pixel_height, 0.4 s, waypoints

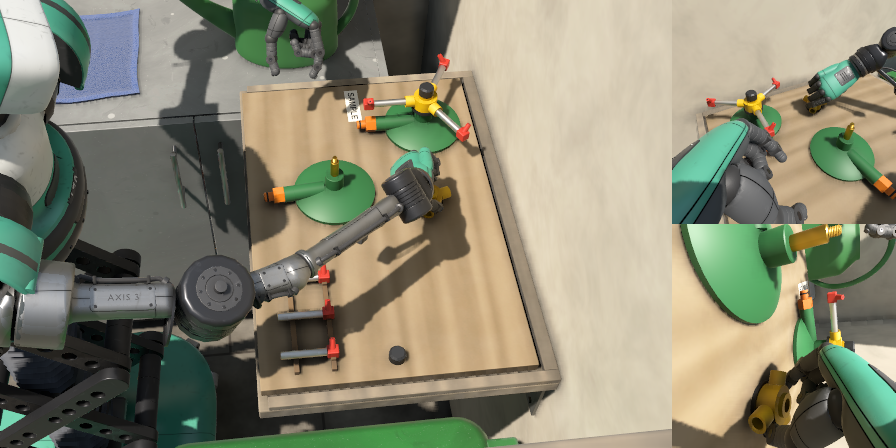R 170 1149 926, 56 80 23, -39 0 92, 22, tips 15 20 124, 15 70 125, 7 44 70, -10 40 62, -21 39 56. L -60 1039 1110, -6 81 -58, -100 -1 7, 32, tips 15 -14 124, 15 -79 125, 6 -44 75, -10 -40 66, -22 -39 60. Base. Camera 1191, 1 80 60, 100 -1 0

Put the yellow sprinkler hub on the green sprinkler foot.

R429193042500500500485t501513498i502487497m500500496r500500496l500500497 L294069152500500500519t500514501i503486501m499488529r500500500l501499500 B500500500
